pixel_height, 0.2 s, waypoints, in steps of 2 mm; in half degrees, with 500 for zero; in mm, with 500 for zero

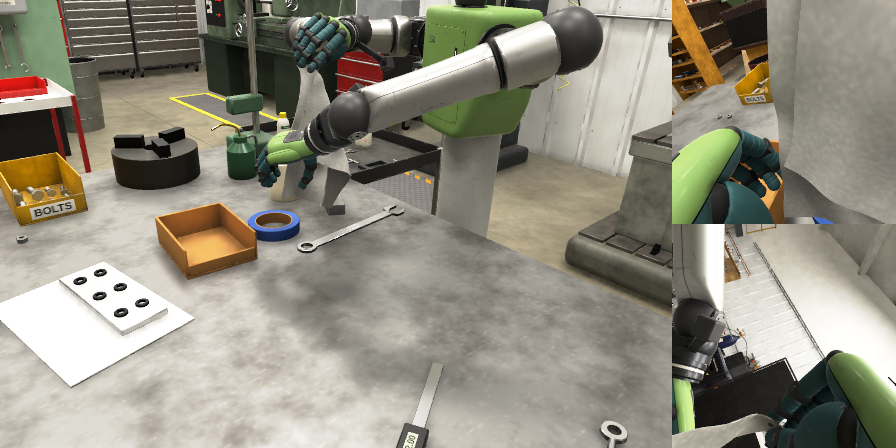R -46 151 979, -60 52 -61, 17 -66 -73, 0, tips 15 37 126, 21 53 126, 3 49 127, -12 47 122, -27 49 109. L -86 346 920, -10 91 41, 93 22 -28, 40, tips 15 -19 124, 21 -74 125, 4 -74 125, -13 -75 122, -27 -77 109. Camera 1398, 0 43 90, 100 -1 0

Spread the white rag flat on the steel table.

R309065624t501518494i499492497m501495498r500500500l500501500 L289185516498499499500t500500500i500500500m500500500r500500500l500500500
